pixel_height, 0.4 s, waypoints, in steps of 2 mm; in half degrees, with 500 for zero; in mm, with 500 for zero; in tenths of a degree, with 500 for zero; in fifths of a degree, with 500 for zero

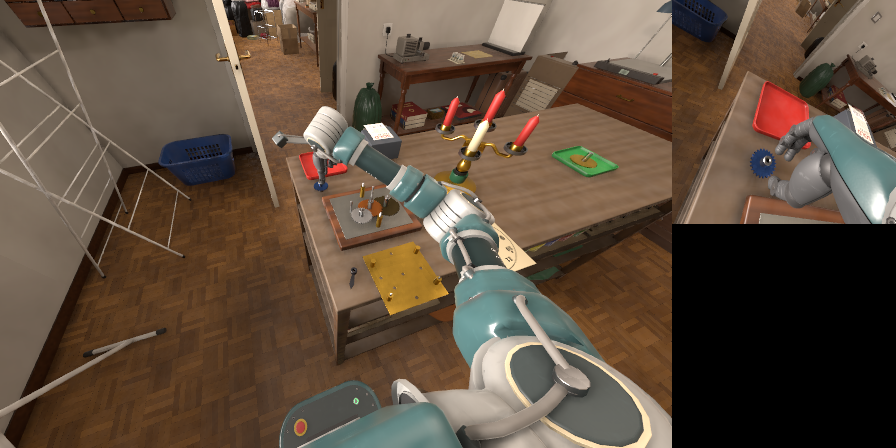R -41 427 547, 0 100 1, -4 -1 100, 28, tips 15 25 124, 24 69 125, 6 69 125, -10 40 66, -21 40 59. Base. Head -20 50. Camera 1353, 0 77 64, 100 0 0

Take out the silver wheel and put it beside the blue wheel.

R332175475499555501501t500500500i500500500m501500500r500500500l499500500 B500500500
